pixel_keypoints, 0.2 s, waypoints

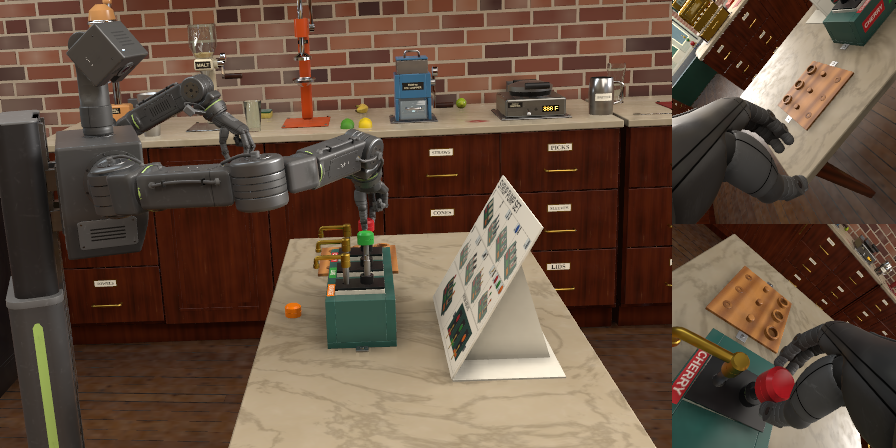R 65 -3 1914, 5 97 25, 20 -25 95, 36, tips 12 15 104, 20 63 105, 5 63 105, -8 34 55, -18 33 50. L -254 -171 2296, 5 97 25, -96 -2 27, 33, tips 12 -17 105, 20 -62 105, 5 -62 105, -8 -34 55, -18 -33 50. Base. Camera 1448, -5 -97 -25

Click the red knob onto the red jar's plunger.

R527414500527501502531493498t500504500i500495500m500495500r500500499l500500500 L396329500392399500409399500t500500500r500500499l501500499 B500500500
